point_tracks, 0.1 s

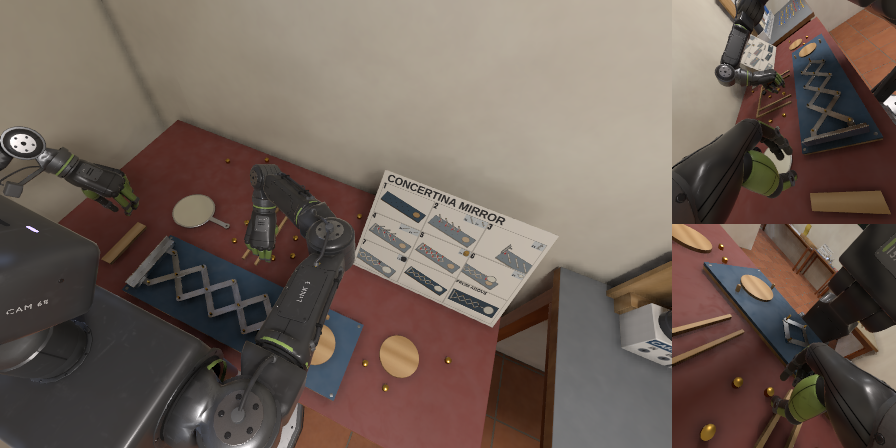R -186 82 885, -7 57 82, -10 81 -58, 15, tips 15 25 125, 15 68 125, 6 43 75, -10 40 66, -22 39 59. L -551 -40 799, -5 54 84, -100 -9 -1, 22, tips 15 -29 124, 24 -65 125, 6 -66 125, -10 -40 66, -22 -39 60. Base. Camera 838, 6 -54 -84
0: (264.5, 228.3, 0.787)
1: (270.8, 246.6, 0.895)
2: (268.1, 257.2, 0.875)
3: (0.015, 0.025, 0.125)
4: (0.015, 0.068, 0.125)
5: (0.006, 0.043, 0.075)
6: (-0.010, 0.040, 0.066)
7: (-0.022, 0.039, 0.059)
10: (91.9, 176.2, 0.698)
11: (112.1, 206.7, 0.798)
12: (128.3, 208.1, 0.799)
13: (0.015, -0.029, 0.124)
14: (0.024, -0.065, 0.125)
15: (0.006, -0.066, 0.125)
16: (-0.010, -0.040, 0.066)
17: (-0.022, -0.039, 0.060)
base: (0.000, 0.000, 0.000)

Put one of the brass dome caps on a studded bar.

0: (264.5, 229.9, 0.792)
1: (271.1, 247.6, 0.901)
2: (268.4, 258.2, 0.881)
3: (0.015, 0.025, 0.124)
4: (0.015, 0.067, 0.125)
5: (0.006, 0.044, 0.075)
10: (92.1, 176.2, 0.698)
11: (112.2, 206.7, 0.799)
12: (128.4, 208.1, 0.799)
13: (0.015, -0.028, 0.124)
17: (-0.021, -0.039, 0.060)
